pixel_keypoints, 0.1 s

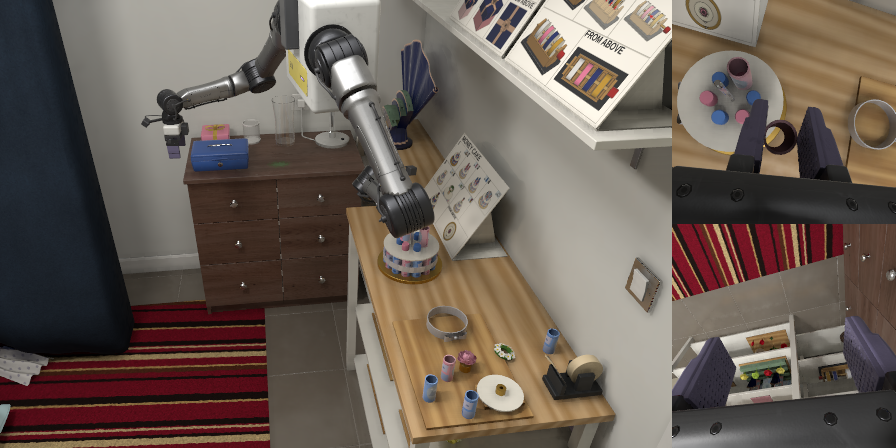R -566 -269 1989, -1 84 54, -6 -54 84, 94. L 213 -27 1622, 70 50 51, 22 53 -82, 29. Base. Camera 1098, 0 -84 -54

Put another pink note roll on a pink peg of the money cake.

R337339500 L547430517576467520571456515 B500500500
